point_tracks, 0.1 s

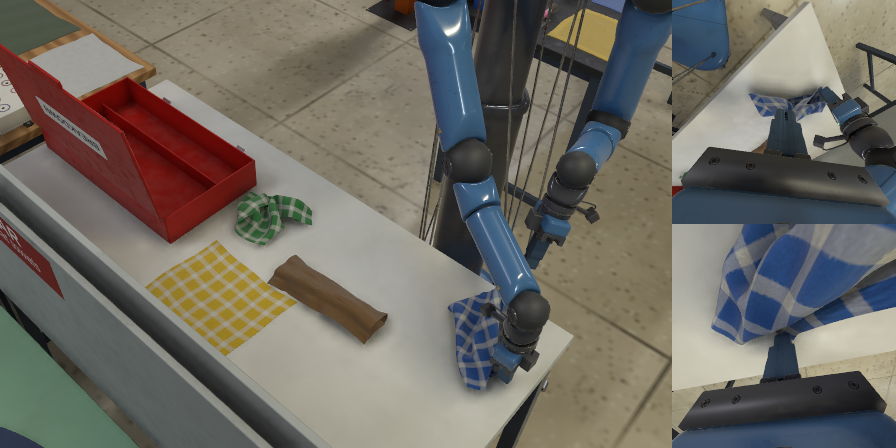R 357 318 1493, -2 69 72, 70 -50 50, 0. L 414 80 1510, -28 84 46, 2 49 -87, 2. Base. Camera 1305, 3 -69 -72
0: (516.3, 341.5, 1.407)
1: (501.5, 376.9, 1.488)
2: (507.1, 371.1, 1.498)
10: (553.3, 212.6, 1.454)
11: (530.7, 263.1, 1.500)
12: (528.0, 257.6, 1.519)
base: (0.000, 0.000, 0.000)

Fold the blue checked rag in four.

0: (515.9, 339.4, 1.397)
1: (500.8, 377.1, 1.476)
2: (509.2, 368.3, 1.491)
10: (553.4, 212.6, 1.454)
11: (530.6, 262.8, 1.501)
12: (528.2, 257.8, 1.518)
